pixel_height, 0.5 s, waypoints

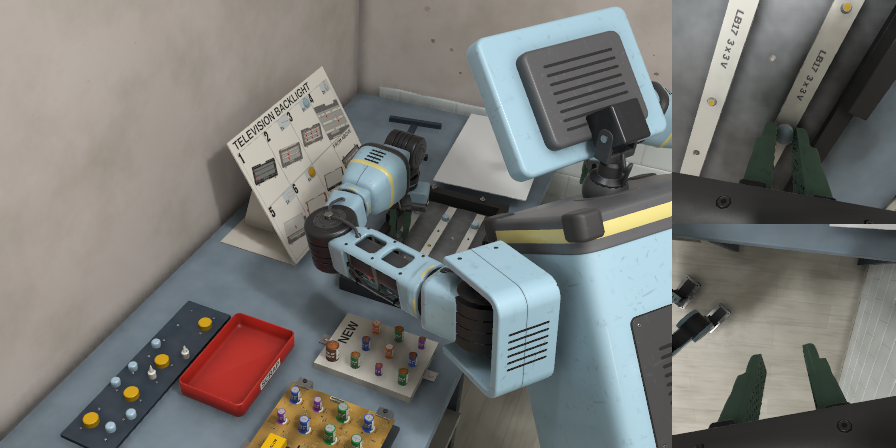R 548 882 1367, 0 100 1, 12 -1 99, 36. L 148 991 1345, 1 100 0, -97 1 24, 16. Base. Camera 1025, 0 59 81, 100 -1 0

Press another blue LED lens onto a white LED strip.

R586184143 L398237014500500500484 B500500500
